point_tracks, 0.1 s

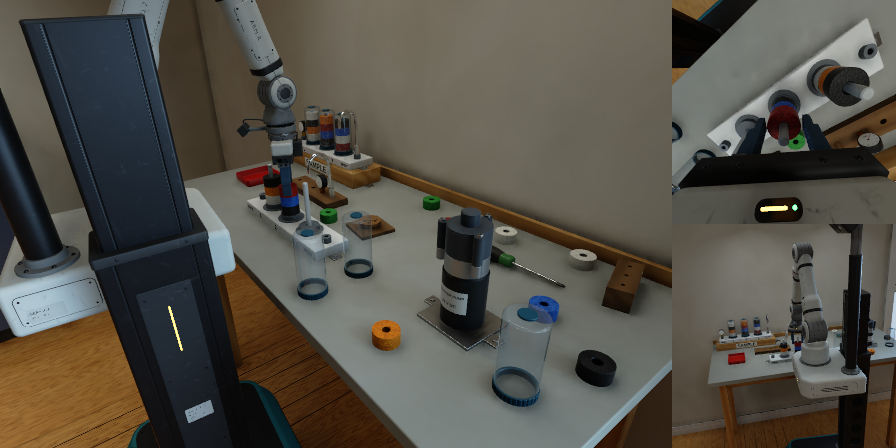R -118 -92 1020, 6 90 43, -6 -43 90, 52. Base. Camera 465, -6 -90 -44
0: (281.1, 137.0, 0.969)
1: (286.0, 190.8, 0.988)
2: (287.3, 180.6, 1.053)
base: (0.000, 0.000, 0.000)

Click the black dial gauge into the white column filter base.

0: (280.6, 132.8, 0.964)
1: (285.4, 187.5, 0.980)
2: (287.0, 176.4, 1.052)
